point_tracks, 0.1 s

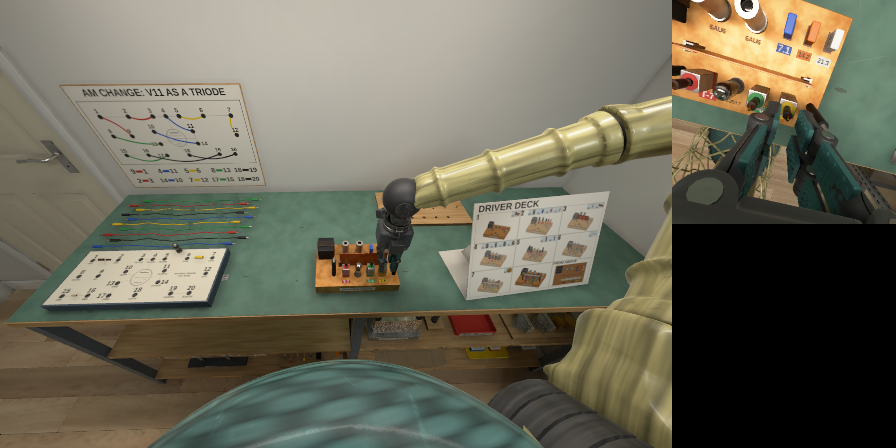R 145 106 671, 0 70 71, 100 -2 1, 19. Base. Camera 680, 0 -71 -71
0: (392.9, 231.8, 0.586)
1: (378.9, 260.3, 0.671)
2: (392.3, 260.0, 0.671)
base: (0.000, 0.000, 0.000)

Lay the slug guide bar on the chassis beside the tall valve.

0: (396.3, 218.7, 0.578)
1: (381.6, 248.8, 0.664)
2: (395.4, 249.4, 0.662)
